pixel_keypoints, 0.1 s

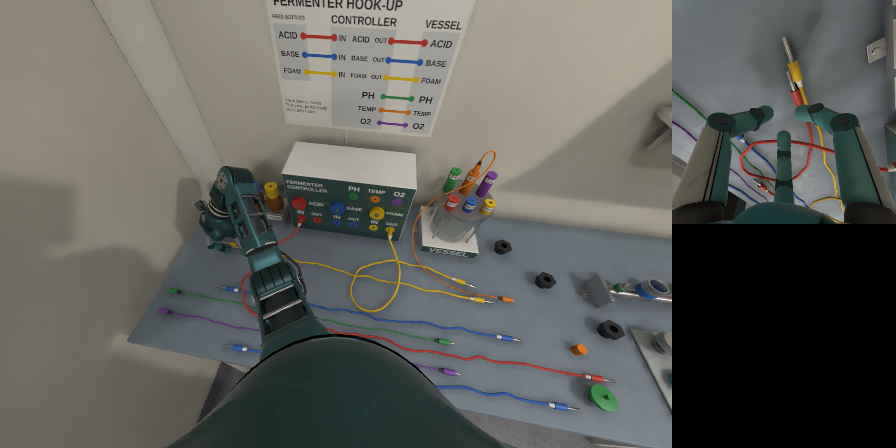R -295 65 749, 1 62 79, 92 -30 23, 31, tips 0 -23 153, 21 12 153, -20 12 153. Base. Camera 695, 0 -61 -79

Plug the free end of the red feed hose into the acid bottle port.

R387495515392538513411528515i500500500m500500500 B500500500
